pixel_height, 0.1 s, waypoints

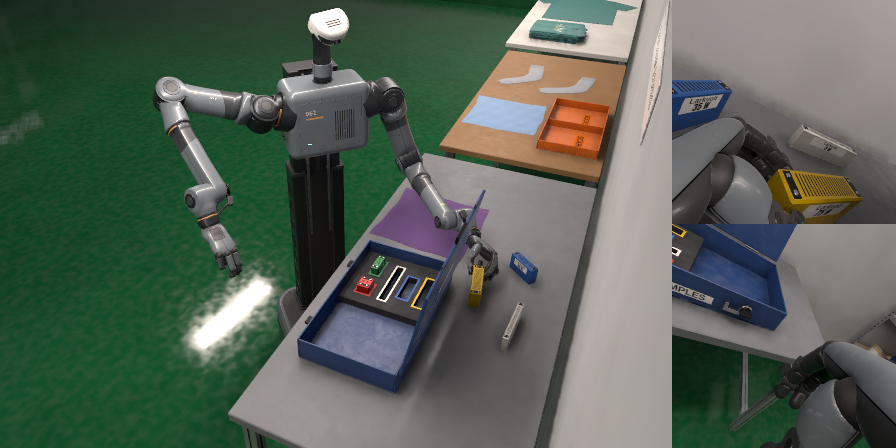R -338 1088 1297, 1 100 0, 55 -1 -84, 44, tips 17 16 123, 26 77 125, 6 77 124, -13 40 67. L 425 1192 1369, -40 35 -85, -91 -6 40, 29, tips 16 -24 123, 26 -69 125, 6 -69 125, -13 -40 61. Base. Camera 1237, -1 59 81, 100 2 0

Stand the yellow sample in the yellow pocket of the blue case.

R229265151500500500501t500500500i500499500m500500500r500500500 L481264048500500500486t503475492i499513497m500514495r500500497 B500500500
